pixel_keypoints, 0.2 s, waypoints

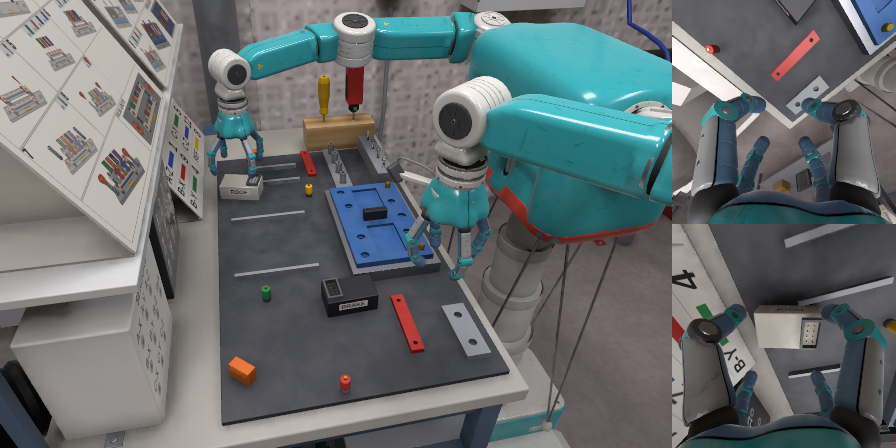R -225 -139 1099, -5 81 59, 66 47 -59, 100, tips 0 -57 123, 57 0 123, 0 57 123, -57 0 123. L 152 45 673, -1 80 60, -20 -59 78, 53, tips 0 33 123, 34 0 123, 0 -33 123, -34 0 123. Base. Camera 636, 1 -80 -60

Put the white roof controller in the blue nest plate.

R400350512389406513419439510t500500500i500500501m500500501r500500501 L621438500591508525623590474t500523500i522500500m500477500r478500500 B501500500
